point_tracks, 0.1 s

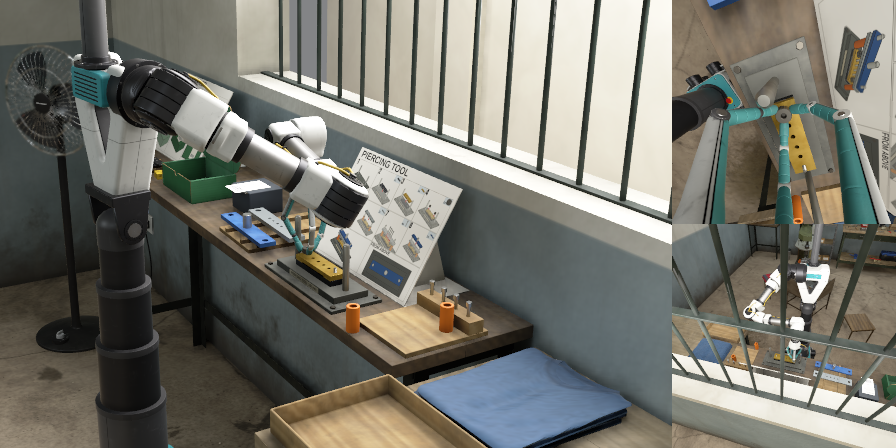R -70 60 2328, -1 94 34, 95 11 -28, 20, tips 0 -17 199, 14 7 199, -13 8 199. Base. Camera 916, 1 -94 -34
0: (306.9, 201.2, 2.288)
1: (299.2, 246.4, 2.334)
2: (314.4, 248.3, 2.322)
3: (0.000, -0.017, 0.199)
4: (0.014, 0.007, 0.199)
5: (-0.013, 0.008, 0.199)
base: (0.000, 0.000, 0.000)

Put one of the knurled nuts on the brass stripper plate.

0: (307.1, 201.1, 2.288)
1: (302.7, 246.4, 2.334)
2: (311.3, 248.2, 2.323)
3: (0.000, -0.002, 0.195)
4: (-0.006, -0.002, 0.191)
5: (0.005, -0.004, 0.190)
